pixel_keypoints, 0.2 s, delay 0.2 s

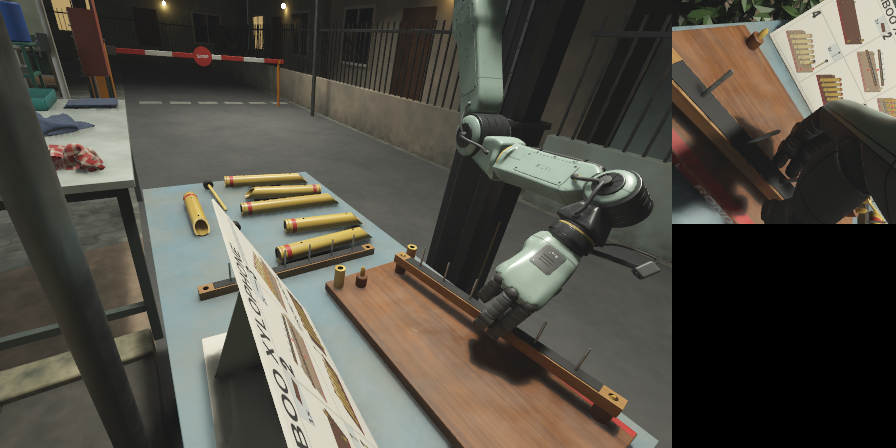R 284 166 566, -25 69 68, -78 27 -56, 37, tips 19 27 149, 31 83 150, 8 83 150, -13 50 73. Base. Camera 463, 9 -88 -48

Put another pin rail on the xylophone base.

R707574491668625490653644495t500502500i500501500m500501500r500498506 B500500500
